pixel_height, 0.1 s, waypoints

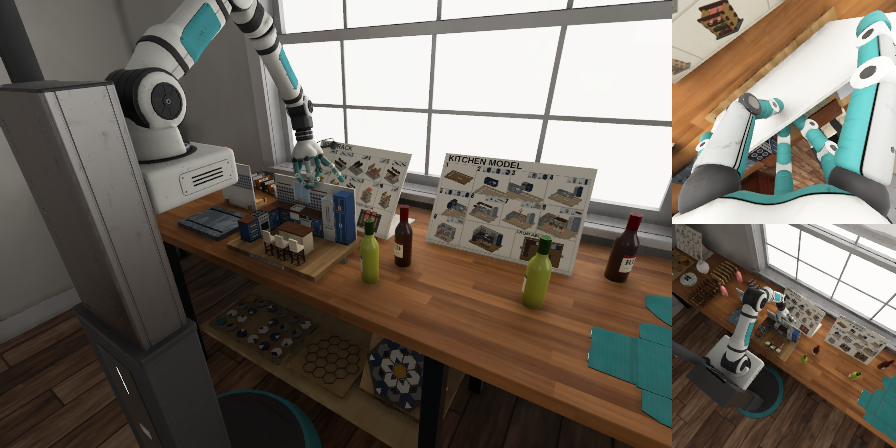R -105 429 1171, 9 97 -21, -58 -12 -81, 14, tips 0 -15 146, 101 -33 138, 9 13 147, -9 12 147, -103 -33 138. Base. Camera 614, -3 45 89, 100 6 0

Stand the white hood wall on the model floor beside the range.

R311183187500500500501t500500499i507498494m500500500r500500500l492498494 B500500500
